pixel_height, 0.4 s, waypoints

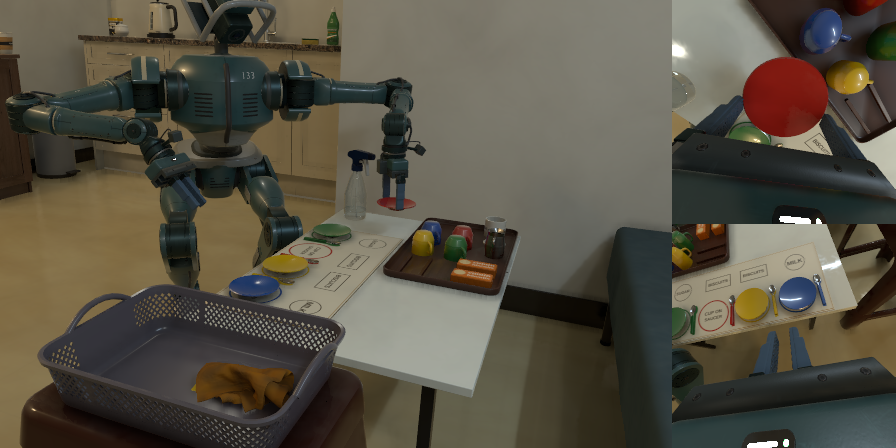R -307 367 1251, 65 71 -26, -38 0 -93, 17. L 174 420 1528, 4 100 0, 22 -1 -97, 107. Base. Camera 543, 1 31 95, 100 -4 0

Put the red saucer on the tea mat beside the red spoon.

L346213098501457501490 B500500500
